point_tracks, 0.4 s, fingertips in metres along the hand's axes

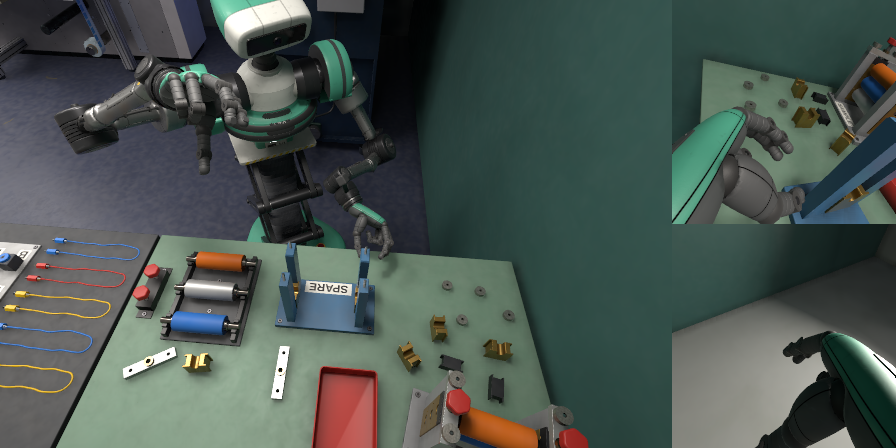R -159 -108 468, 31 91 -27, 60 -41 -68, 96, tips 15 -12 123, 23 106 124, 6 106 125, -10 40 66, -21 39 60. L 91 77 898, -8 99 -15, -100 -7 5, 37, tips 15 -21 124, 23 -73 125, 7 -73 125, -10 -40 66, -21 -39 60. Base. Camera 849, 1 -62 -78
0: (199.9, 72.9, 0.500)
1: (203.1, 165.5, 0.507)
2: (235.1, 116.8, 0.428)
3 thumb: (0.015, -0.012, 0.123)
4 index: (0.023, 0.106, 0.124)
5 middle: (0.006, 0.106, 0.125)
6 ring: (-0.010, 0.040, 0.066)
7 little: (-0.021, 0.039, 0.060)
10: (373.0, 207.3, 0.916)
11: (359.1, 251.5, 0.900)
12: (381.1, 253.2, 0.897)
13 thumb: (0.015, -0.021, 0.124)
14 index: (0.023, -0.073, 0.125)
15 middle: (0.007, -0.073, 0.125)
16 ring: (-0.010, -0.040, 0.066)
17 little: (-0.021, -0.039, 0.060)
base: (0.000, 0.000, 0.000)

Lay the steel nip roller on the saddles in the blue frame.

0: (190.3, 124.3, 0.524)
1: (214.8, 193.2, 0.616)
2: (219.5, 205.1, 0.511)
5 middle: (0.005, 0.106, 0.125)
6 ring: (-0.010, 0.041, 0.066)
10: (373.0, 207.3, 0.916)
11: (359.1, 251.6, 0.900)
12: (381.1, 253.3, 0.897)
